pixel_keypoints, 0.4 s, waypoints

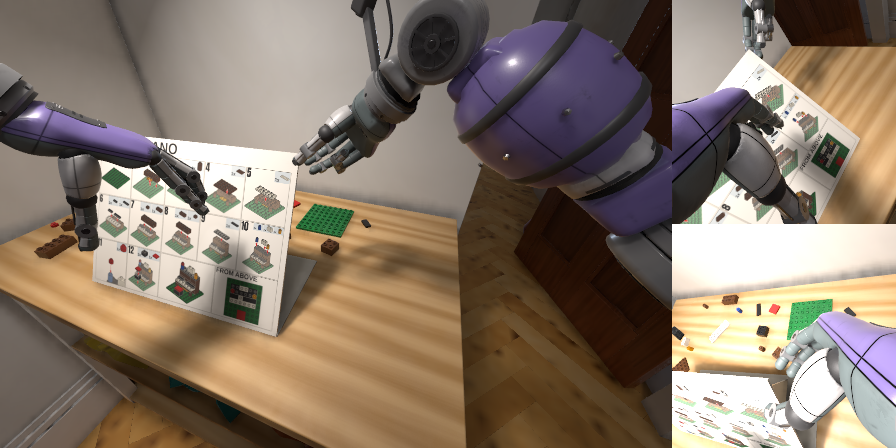R -42 -96 385, -82 51 26, 25 -9 97, 39, tips 15 20 124, 24 74 125, 6 74 125, -10 40 66. L -228 -3 307, 0 82 57, -76 37 -54, 96, tips 15 12 123, 21 -106 124, 4 -106 125, -13 -107 122. Base. Head 4 35. Camera 398, 0 -82 -57

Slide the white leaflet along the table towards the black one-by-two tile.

R510362532437427526455433533t500500500i500500500m500500500r500500500 L261339500 B500500500
